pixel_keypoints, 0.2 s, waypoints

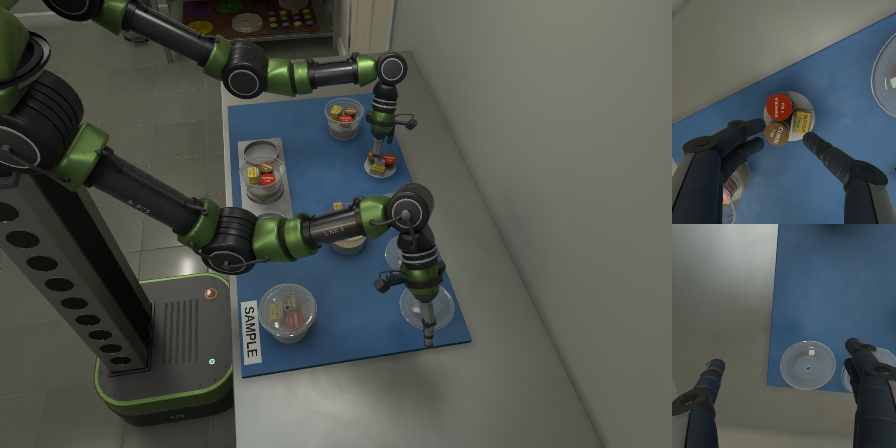R 147 164 944, -2 63 78, -36 -73 58, 126, tips 0 -75 146, 12 74 147, -12 74 147. L 127 -208 1306, 8 45 89, -32 86 -40, 41, tips 0 29 145, 12 -28 146, -12 -29 146. Base. Camera 985, 2 -62 -78

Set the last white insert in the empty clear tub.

R583573500591671500557579500t500500500i500500500m500500500 L544350507541402509546378505t500500500i500500500m500500500 B500500500
